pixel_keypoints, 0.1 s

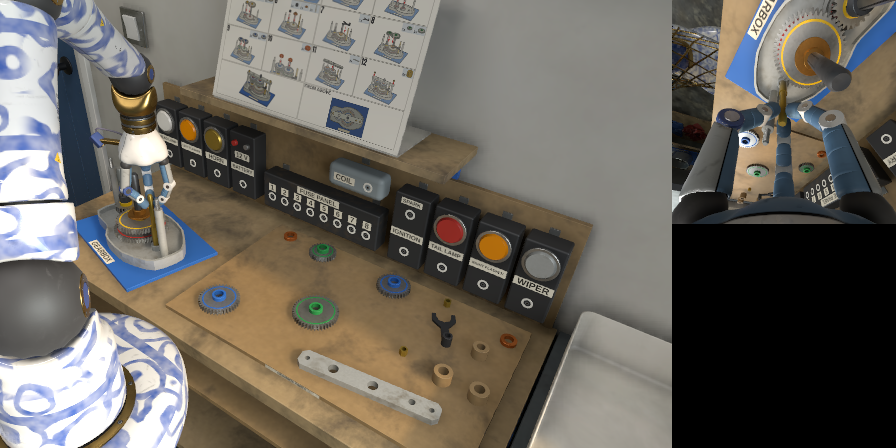R -366 -49 1026, -6 84 54, 64 -39 67, 9, tips 0 -14 146, 10 5 146, -11 6 147. Base. Camera 685, 7 -83 -55

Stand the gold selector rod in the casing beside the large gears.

R306360485305452482323441490t500492500i508505500m493504500 B500500500
